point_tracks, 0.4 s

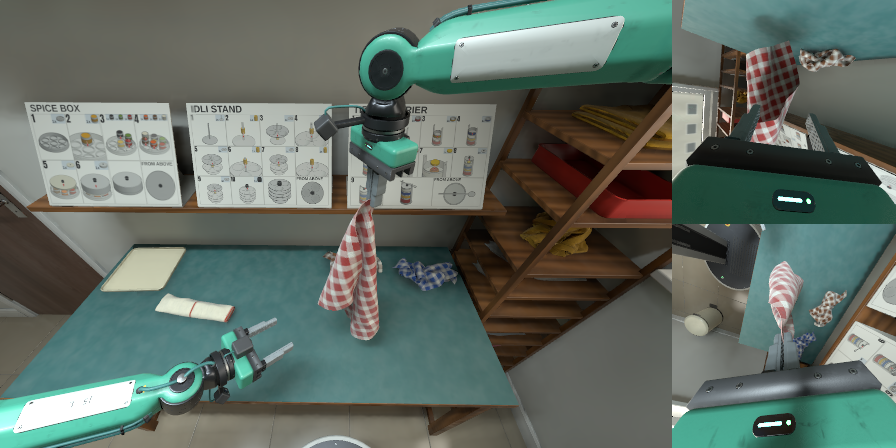R 71 -47 441, 0 74 67, -50 -58 64, 2. L -140 276 591, 73 -18 66, -64 -52 57, 69. Base. Head 0 42. Camera 1627, 0 -74 -67
0: (381.5, 133.2, 0.360)
1: (376.9, 200.6, 0.434)
2: (369.8, 194.6, 0.448)
10: (229.2, 361.1, 0.512)
11: (270.1, 320.6, 0.616)
12: (288.1, 348.7, 0.565)
base: (0.000, 0.000, 0.000)
head: (0.000, 0.733)

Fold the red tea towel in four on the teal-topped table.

0: (381.6, 133.0, 0.360)
1: (376.6, 200.1, 0.435)
2: (370.1, 194.6, 0.448)
10: (229.2, 360.7, 0.512)
11: (270.0, 320.3, 0.616)
12: (288.0, 348.4, 0.566)
